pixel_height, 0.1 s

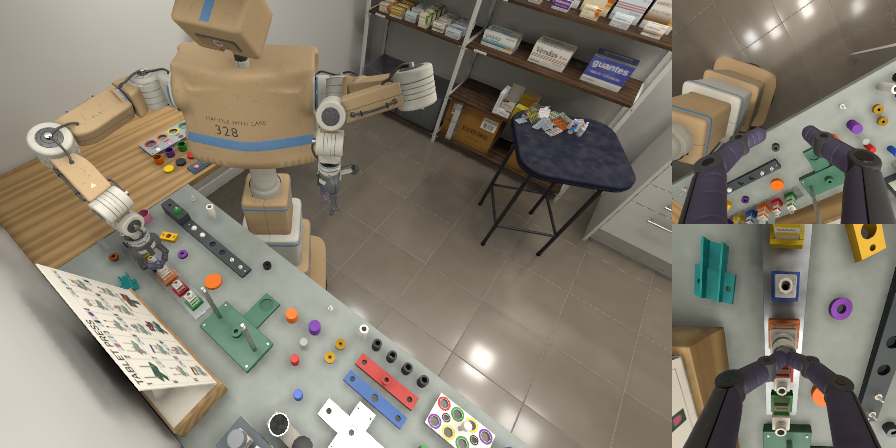R -539 982 557, 0 100 0, 64 0 77, 0, tips 0 -4 145, 0 8 146. L 8 779 659, 0 100 -1, 38 -1 -93, 37, tips 0 27 146, 0 -27 147. Base. Camera 1081, 3 80 60, 100 -4 0

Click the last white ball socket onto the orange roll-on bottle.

R159265089500500500501t500518490i500472484 L327204301500500500501t500499500i500500500 B500500500
